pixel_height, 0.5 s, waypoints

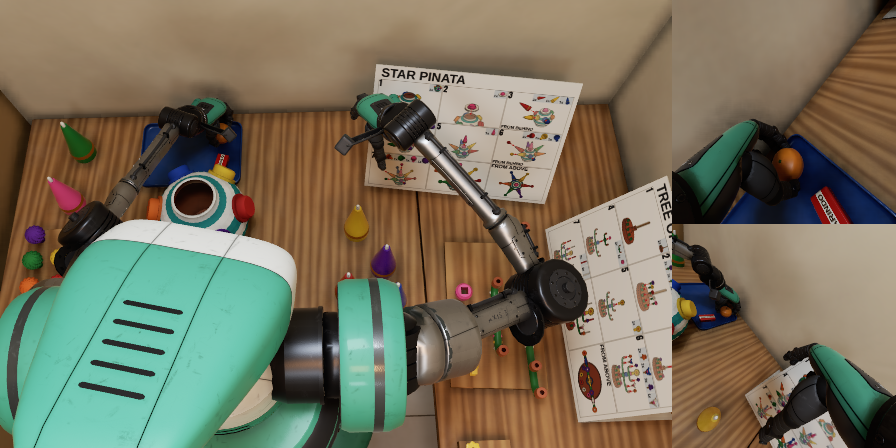R 59 1010 595, 1 100 0, -36 0 93, 96, tips 15 -12 123, 23 106 124, 6 106 125, -10 40 66, -21 39 60. L -283 1283 773, -1 100 0, -31 0 -95, 42, tips 15 -16 124, 23 -74 125, 6 -74 125, -10 -40 60, -21 -40 54. Base. Camera 1312, 0 92 38, 100 0 0

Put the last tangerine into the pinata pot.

R369137303t500500500i500500500m500500500r500501500l501500500 L219129043500500500485t501488498i500507499m500507498r500499498l500499498
